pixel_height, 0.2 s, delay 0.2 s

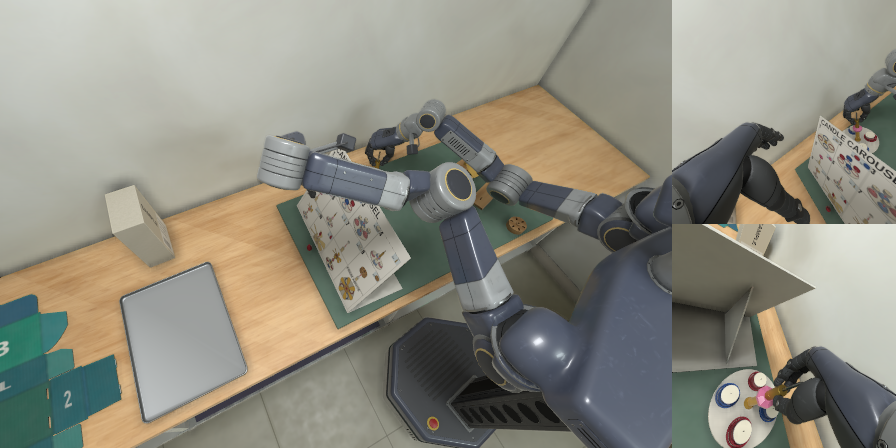R 170 821 728, 1 100 0, -97 1 26, 9, tips 14 34 124, 24 59 126, 7 58 125, -10 41 58, -21 40 53. L -44 563 470, 17 97 15, 28 10 -96, 96, tips 15 12 123, 21 -106 124, 4 -106 125, -13 -107 122, -28 -104 102. Base. Camera 981, 3 86 51, 100 -4 0

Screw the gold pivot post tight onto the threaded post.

R377161160500578501491t503514496i498492497m499494498r499501499l500501499 L304169418500500500500 B500500500
